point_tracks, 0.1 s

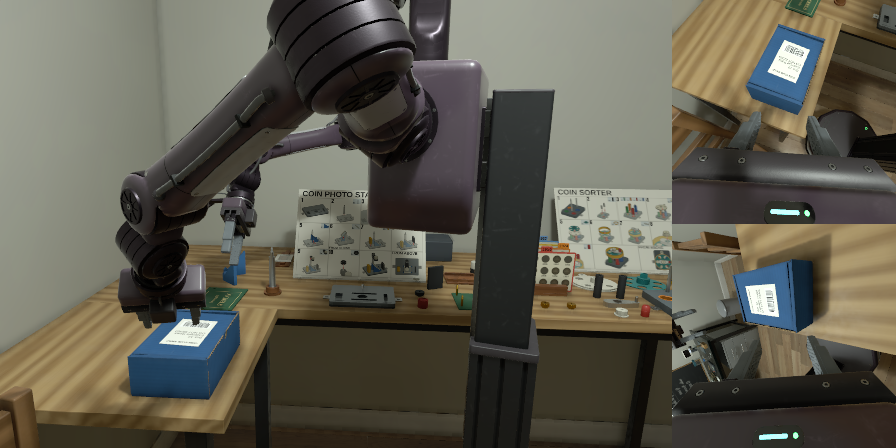R -243 70 1104, -6 88 -46, 6 47 88, 60. L -256 147 751, -16 58 80, 97 -4 22, 60. Base. Camera 1304, 1 -98 -22
0: (237.7, 207.9, 1.160)
1: (224.9, 245.9, 1.069)
2: (233.8, 260.2, 1.140)
10: (161.1, 279.1, 0.655)
11: (197.5, 314.7, 0.759)
12: (143.8, 318.8, 0.742)
base: (0.000, 0.000, 0.000)

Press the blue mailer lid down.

0: (238.1, 207.9, 1.161)
1: (225.4, 245.8, 1.070)
2: (234.3, 260.1, 1.141)
10: (161.8, 279.9, 0.654)
11: (198.2, 315.5, 0.759)
12: (144.5, 319.7, 0.741)
